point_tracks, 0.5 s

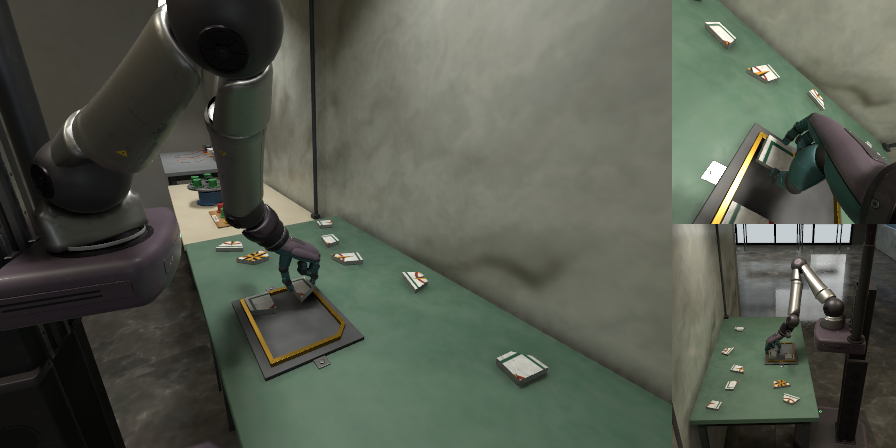R -80 138 719, 1 93 36, 88 -18 45, 25, tips 15 20 124, 15 74 125, 6 45 62, -11 43 56, -22 42 51. Base. Camera 425, 0 -94 -35
0: (298.1, 235.0, 0.676)
1: (291.8, 284.6, 0.709)
2: (309.4, 279.5, 0.729)
3: (0.015, 0.020, 0.124)
4: (0.015, 0.074, 0.125)
5: (0.006, 0.045, 0.062)
6: (-0.011, 0.043, 0.056)
7: (-0.022, 0.042, 0.051)
base: (0.000, 0.000, 0.000)

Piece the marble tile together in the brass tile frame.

0: (298.0, 238.6, 0.682)
1: (295.1, 286.8, 0.718)
2: (306.7, 283.5, 0.731)
3: (0.017, 0.041, 0.119)
4: (0.018, 0.053, 0.120)
6: (-0.010, 0.043, 0.056)
7: (-0.021, 0.041, 0.052)
